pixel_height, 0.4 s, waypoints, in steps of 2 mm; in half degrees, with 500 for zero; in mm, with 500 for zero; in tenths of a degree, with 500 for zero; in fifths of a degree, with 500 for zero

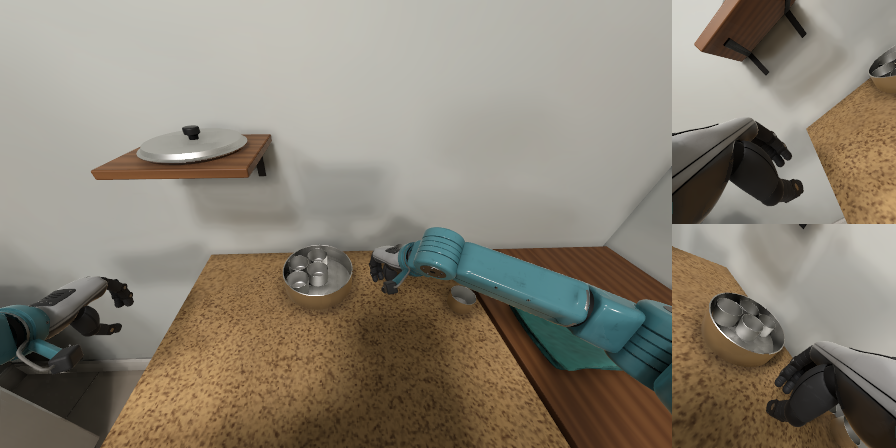R 111 454 390, -3 100 5, -37 -6 93, 21, tips 15 29 124, 21 64 125, 4 65 126. L -406 392 261, -5 95 30, 17 30 -94, 31, tips 15 -24 124, 21 -70 126, 4 -70 125. Base. Head -3 35. Camera 1324, 0 58 82, 100 0 0

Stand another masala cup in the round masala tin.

R445288435497531499501t500499500i500501500m500500500 L118313466500500500499i500501500m500501500 E500500
